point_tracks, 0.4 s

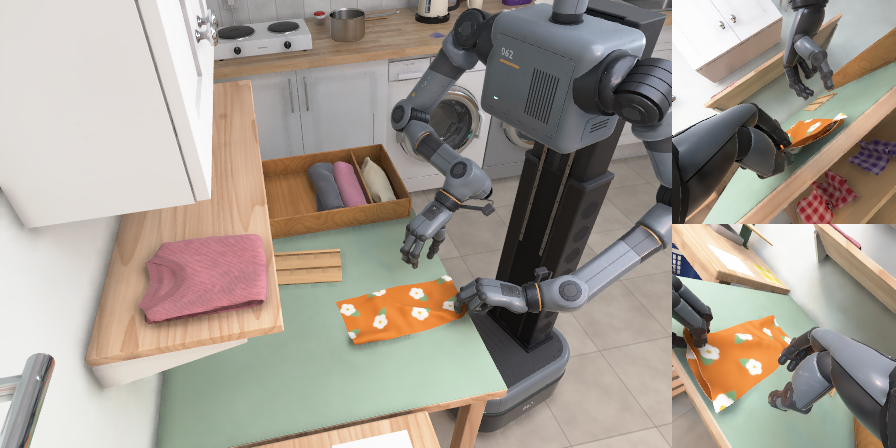R 209 82 1145, -9 82 56, -83 25 -50, 42, tips 16 18 124, 26 76 125, 6 76 125, -13 40 66. L 294 191 1083, -59 56 58, 80 51 33, 0, tips 17 -41 122, 24 -57 124, 6 -56 123, -14 -43 56. Base. Camera 1699, -5 -77 -64
0: (431.0, 215.7, 1.078)
1: (430.1, 252.9, 1.161)
2: (411.4, 260.2, 1.130)
3: (0.016, 0.018, 0.124)
4: (0.026, 0.076, 0.125)
5: (0.006, 0.076, 0.125)
6: (-0.013, 0.040, 0.066)
10: (504.2, 280.8, 1.013)
11: (465.5, 308.0, 1.086)
12: (459.3, 304.1, 1.080)
13: (0.017, -0.041, 0.122)
14: (0.024, -0.057, 0.124)
15: (0.006, -0.056, 0.123)
16: (-0.014, -0.043, 0.056)
base: (0.000, 0.000, 0.000)

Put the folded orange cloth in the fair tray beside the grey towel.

0: (452.1, 222.8, 1.081)
1: (448.2, 260.6, 1.162)
2: (428.7, 266.6, 1.130)
3: (0.016, 0.016, 0.124)
4: (0.026, 0.078, 0.125)
5: (0.006, 0.077, 0.125)
10: (504.3, 280.7, 1.013)
11: (465.5, 307.9, 1.086)
12: (459.4, 304.0, 1.080)
13: (0.018, -0.051, 0.118)
14: (0.024, -0.051, 0.122)
15: (0.006, -0.052, 0.122)
16: (-0.013, -0.043, 0.056)
